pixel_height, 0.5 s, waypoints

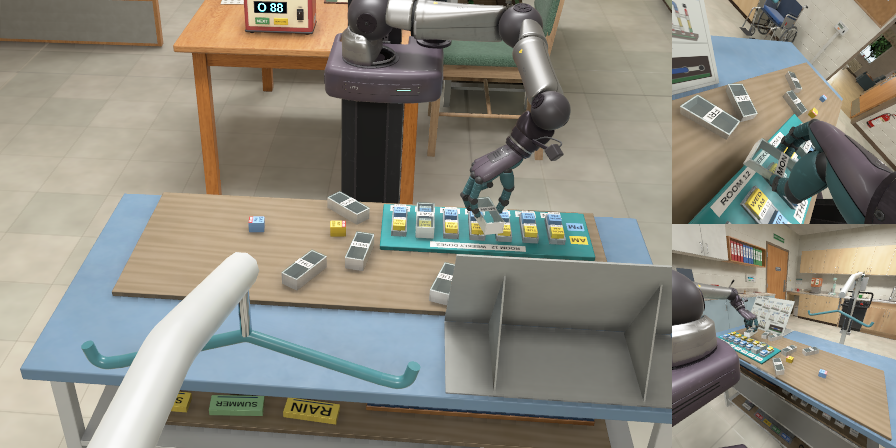R 312 927 1463, 0 100 -1, -98 0 -17, 33, tips 15 22 124, 23 70 125, 6 70 125, -10 42 56, -22 42 51. Base. Camera 1037, 0 55 83, 100 0 0

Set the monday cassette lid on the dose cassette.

R552201105501528500485t503533488i498483495m499482493r500500501l500500500 B500500500
